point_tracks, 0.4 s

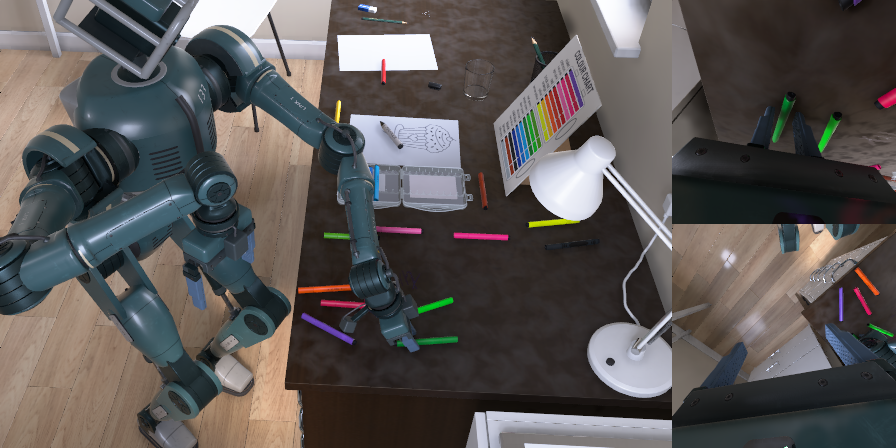R -179 86 1163, -2 72 70, 55 -57 61, 110. L 150 228 1443, 43 62 66, -9 -70 71, 27. Base. Camera 1937, 1 -72 -70
0: (216.1, 222.8, 1.080)
1: (196.4, 302.3, 1.124)
2: (248.6, 252.2, 1.202)
10: (387.3, 304.6, 1.364)
11: (408.2, 328.1, 1.459)
12: (412.1, 347.0, 1.426)
base: (0.000, 0.000, 0.000)

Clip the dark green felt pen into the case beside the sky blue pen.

0: (216.1, 222.7, 1.080)
1: (196.4, 302.3, 1.124)
2: (248.5, 252.2, 1.202)
10: (387.1, 305.2, 1.364)
11: (408.8, 332.6, 1.453)
12: (411.0, 343.4, 1.434)
